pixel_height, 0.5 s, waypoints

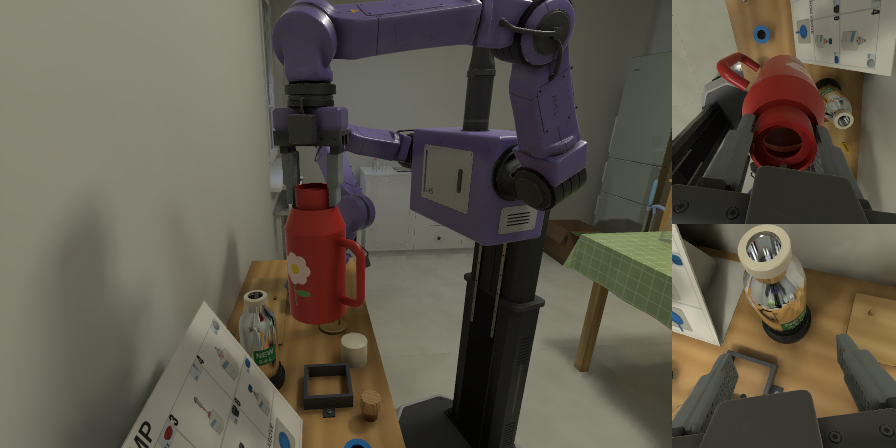R -78 381 685, -55 77 -32, -49 0 87, 94. L -34 123 514, 1 100 0, -97 0 26, 53. Base. Camera 564, 0 31 95, 100 1 0

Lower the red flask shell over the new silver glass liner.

R316302150507500488500 L269182441500462501490 B500500500
